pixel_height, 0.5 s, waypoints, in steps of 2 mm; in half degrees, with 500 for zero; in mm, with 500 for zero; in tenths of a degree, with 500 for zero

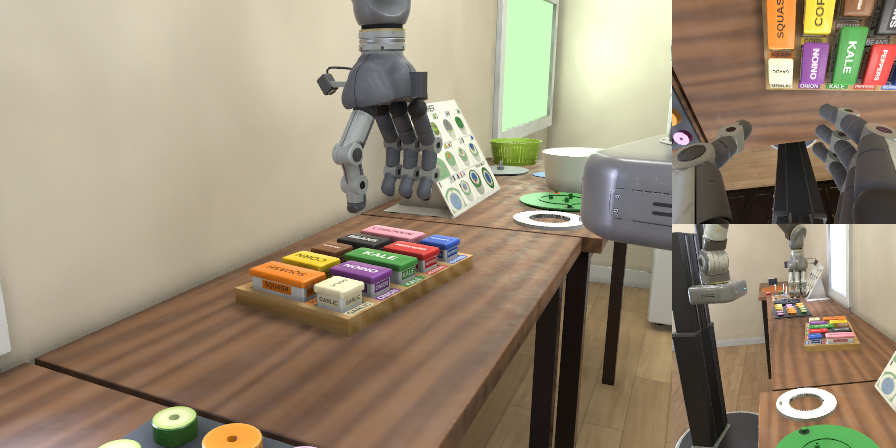R 60 156 839, 0 100 0, 65 0 76, 87, tips 0 -56 176, 30 54 178, 0 54 178, -30 54 178. Base. Camera 1220, 0 24 97, 100 2 0

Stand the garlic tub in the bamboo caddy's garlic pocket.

done
